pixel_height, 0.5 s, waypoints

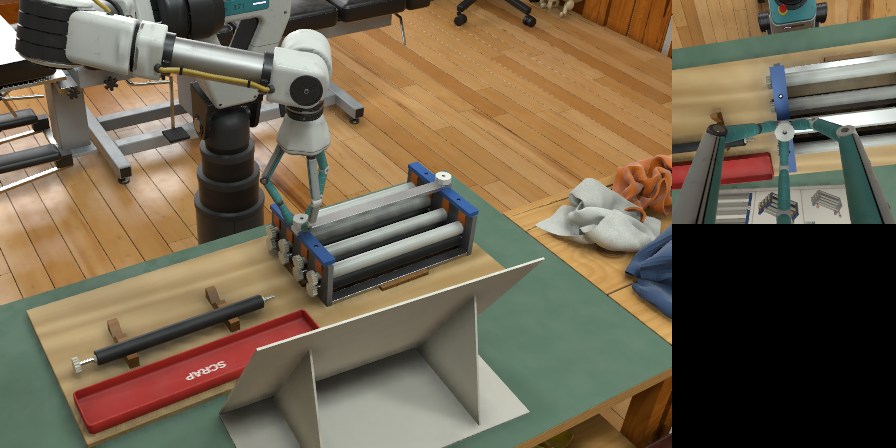R -26 831 1176, -1 100 0, 99 1 -11, 22, tips 0 -17 198, 16 9 199, -14 8 199. Base. Camera 958, 2 58 81, 100 -4 0

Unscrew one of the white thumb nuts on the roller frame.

R301218128500569500505t500498500i502501500m497501500 B500500500
